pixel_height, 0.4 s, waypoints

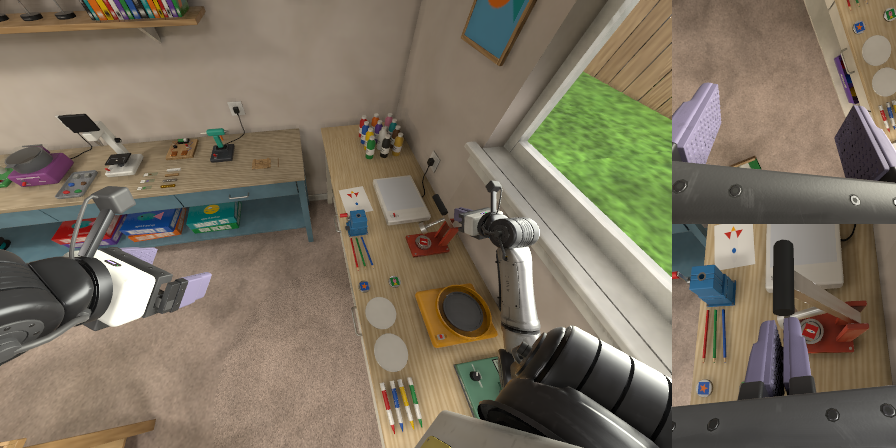R 388 556 423, -21 60 77, 97 0 26, 5. L -251 323 134, 15 84 53, 93 7 -37, 94. Base. Camera 913, 0 82 57, 100 0 0

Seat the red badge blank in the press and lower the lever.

R452195371500499500503 L170272590 B500500500
